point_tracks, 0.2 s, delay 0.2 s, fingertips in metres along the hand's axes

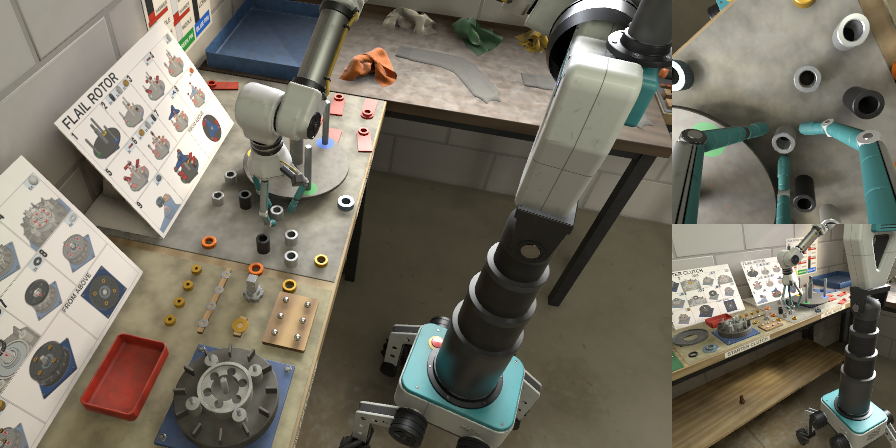R -129 -28 1115, 0 58 81, -96 21 -16, 44, tips 0 -28 200, 24 14 199, -24 14 199. Base. Camera 1624, 5 -68 -73
0: (270.6, 173.8, 1.018)
1: (290.3, 207.2, 1.120)
2: (261.7, 213.3, 1.110)
3 thumb: (0.000, -0.028, 0.200)
4 index: (0.024, 0.014, 0.199)
5 middle: (-0.024, 0.014, 0.199)
base: (0.000, 0.000, 0.000)

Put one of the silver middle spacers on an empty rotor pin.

0: (270.7, 173.8, 1.017)
1: (287.6, 207.8, 1.119)
2: (264.6, 212.7, 1.111)
3 thumb: (0.000, -0.021, 0.200)
4 index: (0.019, 0.011, 0.199)
5 middle: (-0.019, 0.011, 0.199)
